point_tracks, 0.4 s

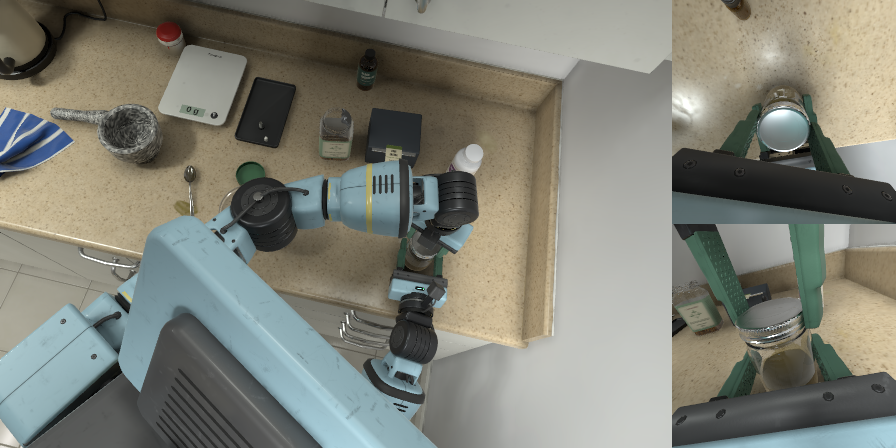R 183 52 968, 17 -84 52, 98 18 -3, 64. L 185 37 917, -3 37 93, 82 54 -19, 61. Base. Camera 962, 5 -36 -93
0: (415.6, 298.5, 0.905)
1: (400.5, 243.4, 0.969)
2: (439.0, 250.5, 0.967)
10: (440.5, 218.7, 0.805)
11: (442.7, 251.9, 0.909)
12: (408.8, 230.3, 0.924)
base: (0.000, 0.000, 0.000)

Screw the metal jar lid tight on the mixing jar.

0: (415.9, 298.9, 0.905)
1: (402.7, 244.1, 0.968)
2: (436.7, 250.2, 0.967)
10: (440.3, 218.5, 0.805)
11: (440.7, 250.6, 0.909)
12: (410.8, 231.3, 0.923)
